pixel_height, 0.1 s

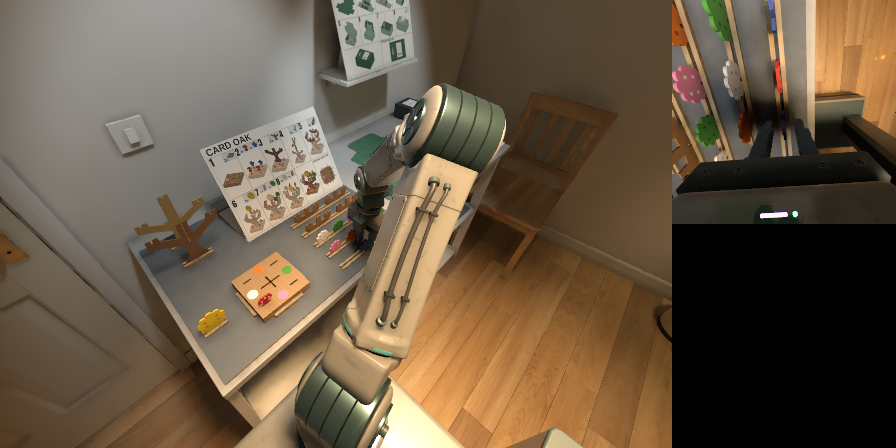R 87 635 576, 0 100 0, 70 0 -71, 30. Base. Camera 684, 0 70 71, 100 0 0

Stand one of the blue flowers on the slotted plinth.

R364242040500500500500 B500500500
